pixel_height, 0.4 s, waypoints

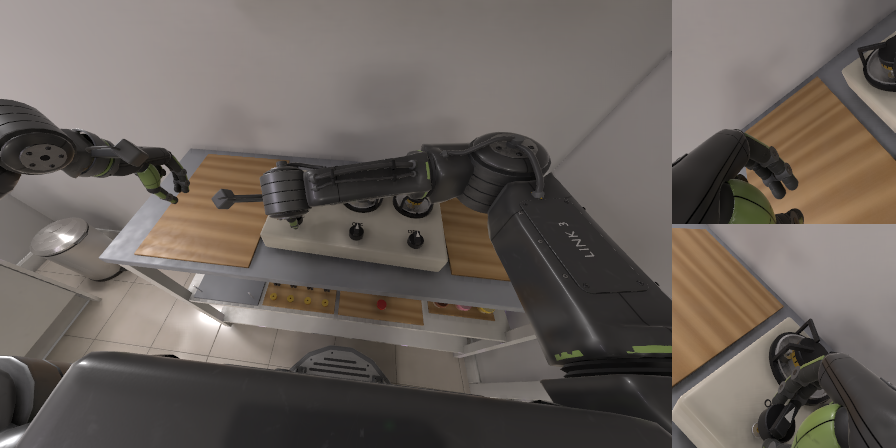R -97 423 334, -2 100 3, -8 -3 100, 27, tips 15 26 124, 23 69 125, 6 68 124, -10 43 56, -22 42 51. L -342 348 340, 0 100 0, -10 0 -100, 16, tips 15 -31 125, 23 -62 126, 6 -62 125, -10 -40 66, -21 -39 59. Base. Camera 540, 0 80 59, 100 0 0

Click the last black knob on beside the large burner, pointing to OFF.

R294221099500500500485t501513497i499492498m501495499r500500500l500500500 L175191194500500500499t500500500i500500500r500500500l500500500 B500500500
